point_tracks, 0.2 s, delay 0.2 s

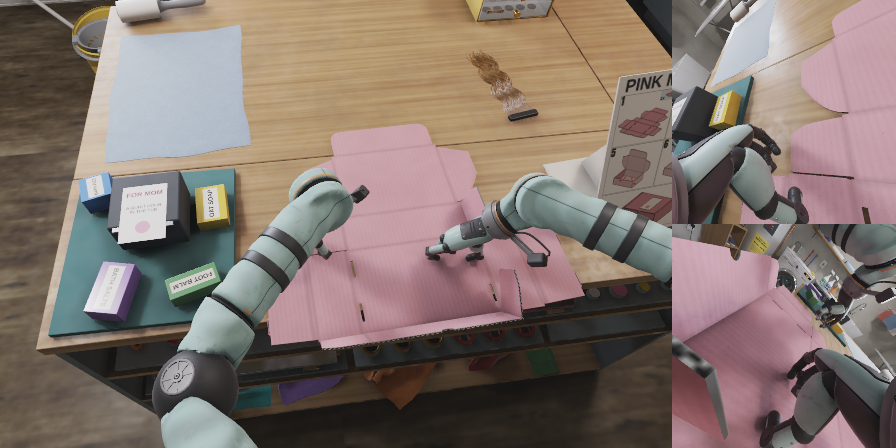R 212 66 844, -1 53 85, -100 -1 0, 30, tips 12 10 90, 13 68 91, 5 37 63. L -46 46 829, 23 68 70, 75 34 -57, 30, tips 12 -10 91, 13 -69 91, 5 -37 63. Base. Camera 1606, 1 -54 -84
0: (467.4, 224.7, 0.742)
1: (464.4, 259.4, 0.844)
2: (437.3, 259.0, 0.844)
3: (0.012, 0.010, 0.090)
4: (0.013, 0.068, 0.091)
5: (0.005, 0.037, 0.063)
10: (289.7, 201.0, 0.745)
11: (319.6, 253.6, 0.815)
12: (299.7, 243.3, 0.844)
13: (0.012, -0.010, 0.091)
14: (0.013, -0.069, 0.091)
15: (0.005, -0.037, 0.063)
base: (0.000, 0.000, 0.000)

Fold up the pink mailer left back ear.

0: (466.3, 227.7, 0.751)
1: (463.8, 262.1, 0.852)
2: (436.1, 261.7, 0.852)
3: (0.014, 0.008, 0.090)
4: (0.012, 0.070, 0.093)
5: (0.005, 0.037, 0.062)
10: (293.4, 205.6, 0.761)
11: (322.5, 256.9, 0.830)
12: (302.7, 246.6, 0.859)
